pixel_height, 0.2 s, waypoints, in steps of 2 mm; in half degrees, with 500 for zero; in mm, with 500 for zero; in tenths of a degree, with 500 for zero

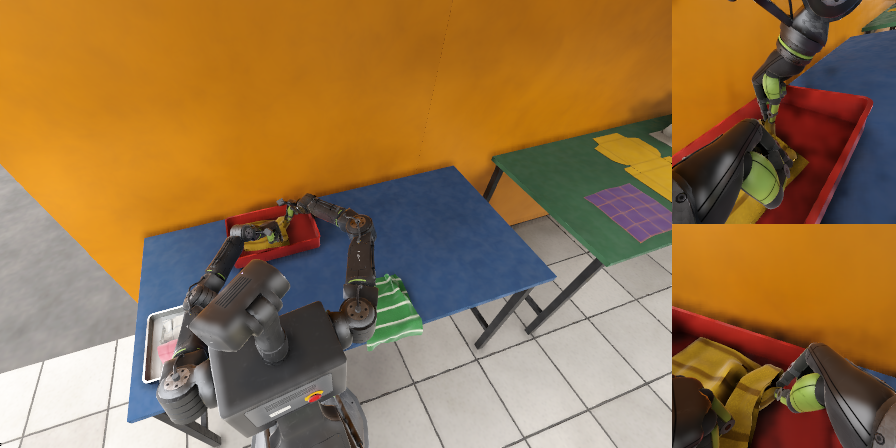R -235 1056 983, -37 92 -8, -22 0 98, 0, tips 13 39 125, 16 52 126, 6 45 63, -10 42 56, -22 42 51. L -256 1072 875, 38 92 2, -23 11 -97, 0, tips 21 -44 80, 17 -46 124, 6 -43 75, -10 -41 66, -22 -39 60. Base. Camera 1909, -1 74 67, 100 2 0

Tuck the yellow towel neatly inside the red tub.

R287218426500500500501t502512496i502488496m500499501r500500500l501499501 L280238416500500500500t500500500i500498501m500500501r500500500l500500500 B500500500
